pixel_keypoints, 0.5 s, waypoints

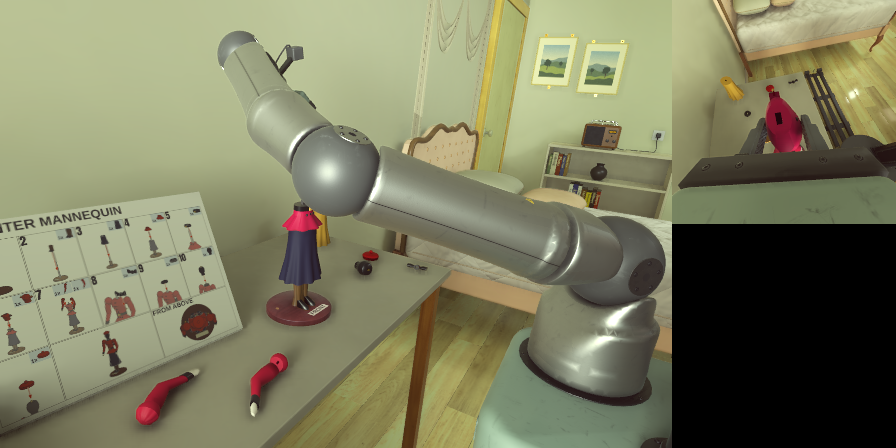R -55 -176 898, 46 46 76, 76 24 -60, 47. Base. Camera 487, 7 -95 -29

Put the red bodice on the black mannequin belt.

R440321505462376503483382507 B500499500
